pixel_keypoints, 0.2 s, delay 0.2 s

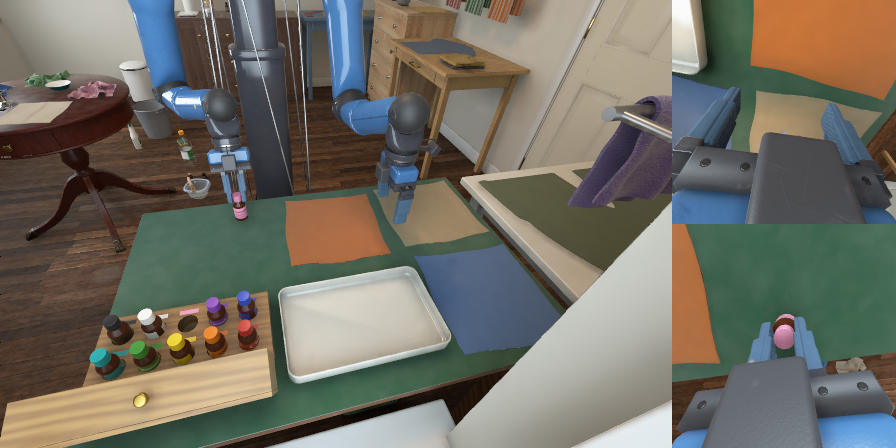R -259 -71 807, 5 92 39, -97 14 -20, 24. L 132 -46 740, -3 74 67, -25 -66 71, 94. Base. Camera 569, 3 -74 -67

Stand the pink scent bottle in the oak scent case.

R392386496404456493396457499 L562405500 B500500500
